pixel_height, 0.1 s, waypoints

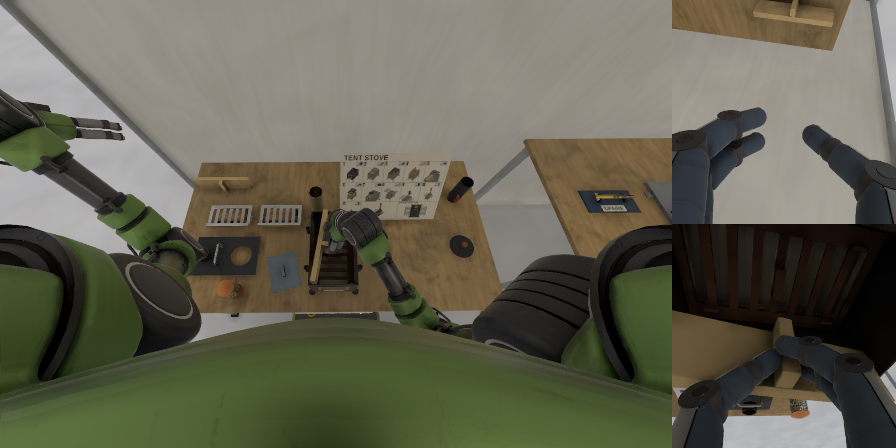R -24 700 243, -29 95 -14, 27 -6 -96, 1, tips 0 -10 144, 12 2 144, -12 14 147. L -572 420 437, 13 75 65, -99 13 5, 30, tips 0 24 145, 12 -23 147, -12 -23 147. Base. Head 0 66. Camera 920, 0 91 41, 100 0 0

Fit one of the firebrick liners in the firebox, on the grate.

R323244196501484501501t500524487i500491496m500467480 L107132500500500500501t500500500i500499500m500499500 B500501500 E501500
